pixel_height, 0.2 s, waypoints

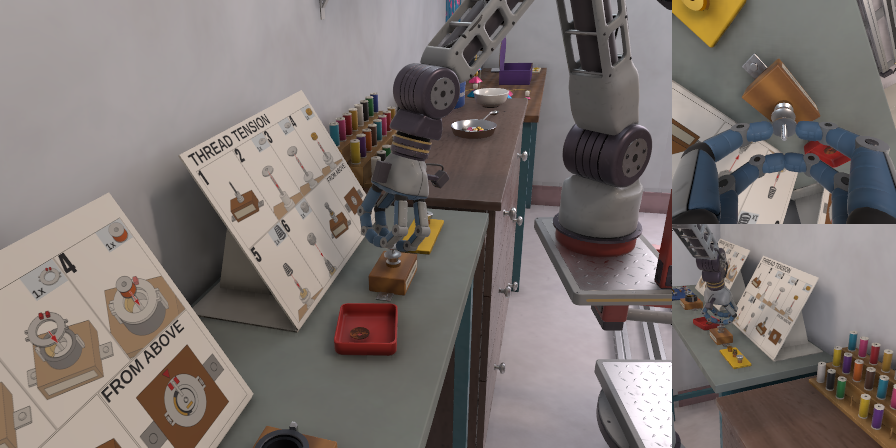R 49 415 814, -30 94 -19, 52 0 -85, 21, tips 19 -18 131, 18 19 131, -18 6 130, -18 -6 130. Base. Camera 484, -3 41 91, 100 7 0

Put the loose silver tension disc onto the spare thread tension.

R383248063500500500485t499506497i500490495m500493496r500507496 B500500500
